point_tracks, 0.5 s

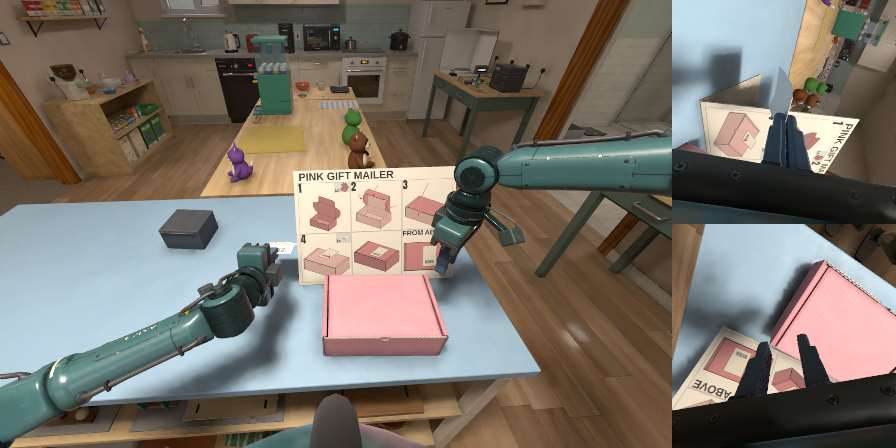R 224 78 546, 0 78 63, -71 45 -55, 30. L -142 66 599, 9 -30 95, -1 -95 -31, 0. Base. Head 0 39. Camera 584, 0 -78 -63
0: (462.5, 214.4, 0.470)
1: (450.8, 255.1, 0.560)
2: (438.9, 268.1, 0.532)
10: (250.7, 279.9, 0.485)
11: (271.1, 248.5, 0.595)
12: (271.8, 256.9, 0.602)
base: (0.000, 0.000, 0.000)
head: (-0.001, 0.679)

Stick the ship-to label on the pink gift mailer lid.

10: (321.8, 306.3, 0.443)
11: (328.8, 267.6, 0.554)
12: (329.0, 276.3, 0.560)
